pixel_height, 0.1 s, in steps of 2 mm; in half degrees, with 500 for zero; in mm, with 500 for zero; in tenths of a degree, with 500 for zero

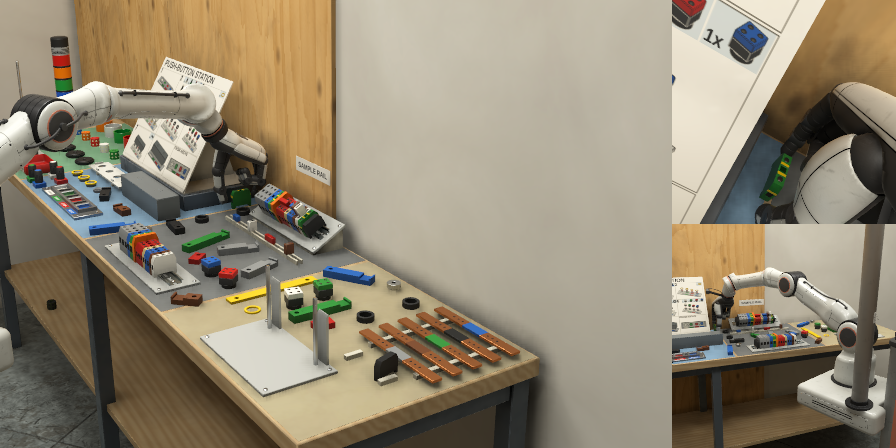R -242 715 2174, -8 99 13, 84 0 54, 41, tips 21 23 177, 21 109 178, 9 61 105, -14 57 94, -30 55 85. Base. Camera 1532, 0 34 94, 100 0 0

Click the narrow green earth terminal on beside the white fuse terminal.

R239192409500500500499t500502500i500500500m500500500r500501499l500500500 B500500500
